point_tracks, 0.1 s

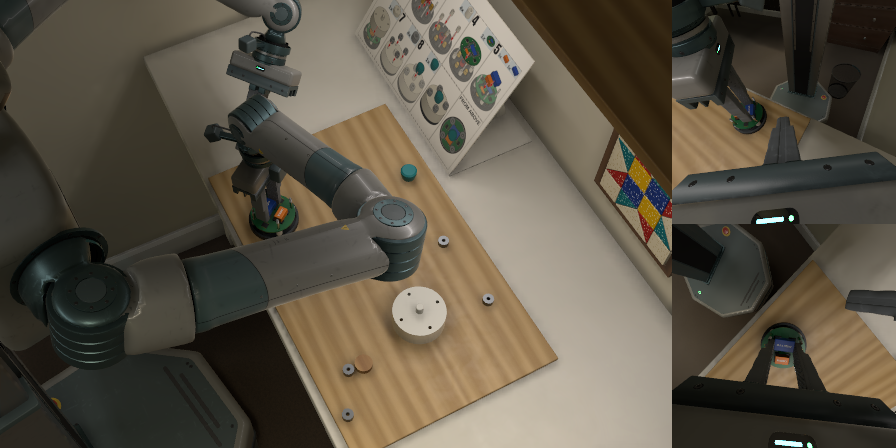R -127 -35 1750, 3 52 85, 45 -77 45, 35. L -176 -151 1766, -30 91 29, -89 -37 26, 0. Base. Camera 1534, -2 -52 -86
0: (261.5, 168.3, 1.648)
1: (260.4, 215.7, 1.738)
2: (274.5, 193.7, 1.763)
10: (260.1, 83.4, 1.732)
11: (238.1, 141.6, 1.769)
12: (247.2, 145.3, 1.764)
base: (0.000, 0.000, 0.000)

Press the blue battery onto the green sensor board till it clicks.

0: (262.1, 173.7, 1.661)
1: (262.0, 218.9, 1.753)
2: (274.0, 200.2, 1.774)
10: (260.1, 83.5, 1.731)
11: (238.1, 141.7, 1.769)
12: (247.2, 145.4, 1.763)
